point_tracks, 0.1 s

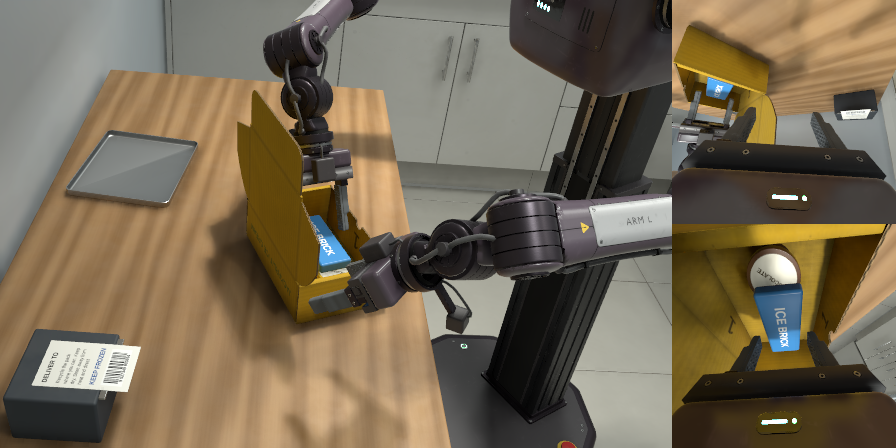R -23 4 1195, 11 98 18, 90 -17 39, 66. L 4 82 969, -69 25 68, -54 45 -71, 80. Base. Camera 784, 10 -81 -58
0: (312.4, 152.1, 1.173)
1: (296.3, 230.2, 1.178)
2: (344.3, 221.2, 1.211)
10: (406.1, 265.9, 0.887)
11: (316.5, 305.4, 0.934)
12: (357.4, 267.0, 1.005)
base: (0.000, 0.000, 0.000)

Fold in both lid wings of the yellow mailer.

0: (311.6, 122.8, 1.164)
1: (289.4, 201.9, 1.164)
2: (347.0, 193.9, 1.200)
10: (406.3, 265.9, 0.887)
11: (316.7, 305.4, 0.934)
12: (357.5, 267.0, 1.005)
